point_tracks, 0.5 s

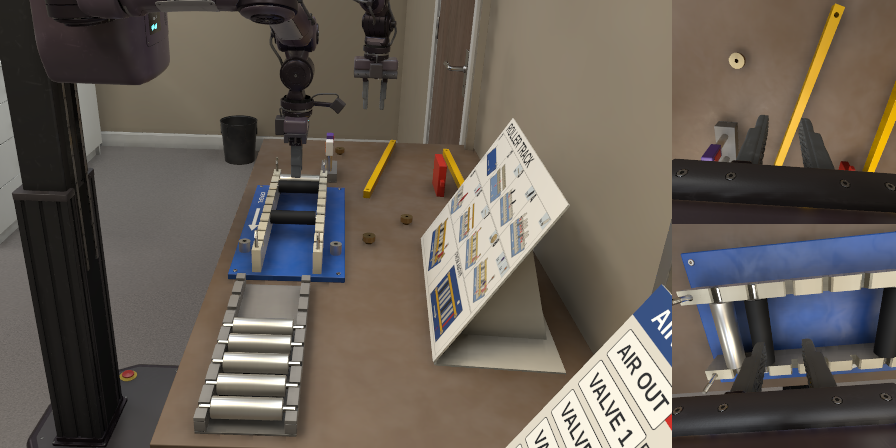R -85 -121 1418, -3 91 42, -1 42 -91, 37. L 99 -316 1728, -3 91 41, 100 3 0, 32. Base. Camera 573, 3 -91 -42
0: (296.1, 113.1, 1.368)
1: (296.5, 162.9, 1.444)
2: (294.8, 171.9, 1.392)
10: (375.2, 57.3, 1.678)
11: (382.4, 103.8, 1.728)
12: (362.8, 103.1, 1.728)
base: (0.000, 0.000, 0.000)

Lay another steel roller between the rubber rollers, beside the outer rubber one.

0: (290.0, 133.3, 1.260)
1: (290.7, 186.0, 1.336)
2: (288.6, 196.6, 1.284)
10: (375.3, 57.2, 1.678)
11: (382.5, 103.7, 1.728)
12: (362.9, 103.0, 1.728)
